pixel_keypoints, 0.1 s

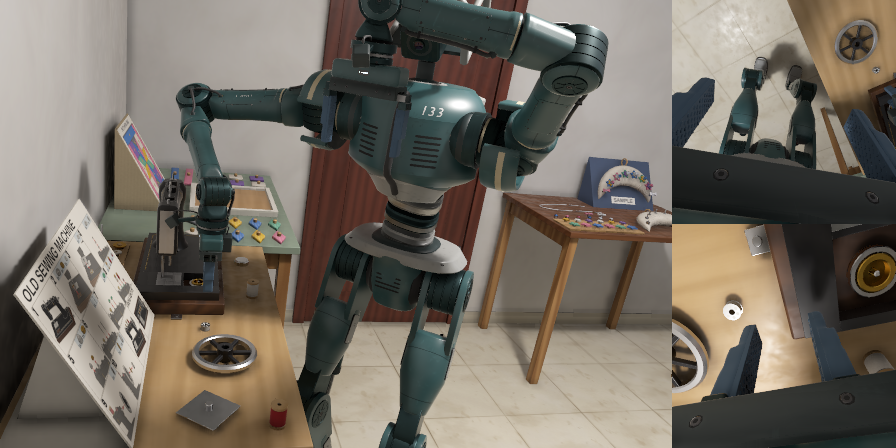R -286 128 1257, -14 94 31, -22 -33 92, 41. L 38 -131 894, -13 94 32, -88 -26 41, 110. Base. Camera 641, 13 -94 -32

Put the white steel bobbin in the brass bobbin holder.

R375525471372612471372593473 L534260500 B500500500
